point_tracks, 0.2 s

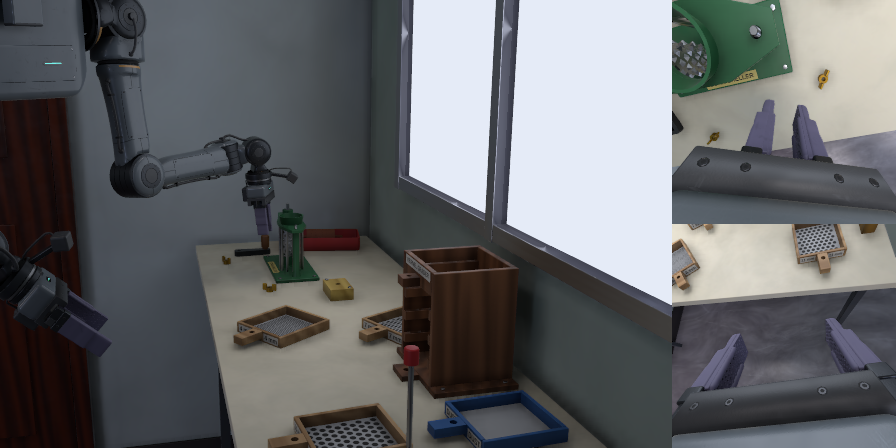R -363 165 1111, 69 60 40, 34 21 -91, 94. L -189 12 1933, 9 96 25, -17 26 -95, 25. Base. Camera 1408, 0 -97 -23
0: (29.1, 287.0, 1.063)
1: (95.3, 318.9, 1.163)
2: (98.7, 345.1, 1.059)
10: (258.7, 183.2, 1.903)
11: (261.6, 229.7, 1.912)
12: (266.0, 225.2, 1.954)
base: (0.000, 0.000, 0.000)

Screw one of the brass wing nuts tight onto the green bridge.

0: (29.1, 287.1, 1.063)
1: (95.3, 318.9, 1.163)
2: (98.7, 345.1, 1.059)
10: (262.7, 201.2, 1.880)
11: (262.5, 248.3, 1.887)
12: (268.0, 243.8, 1.929)
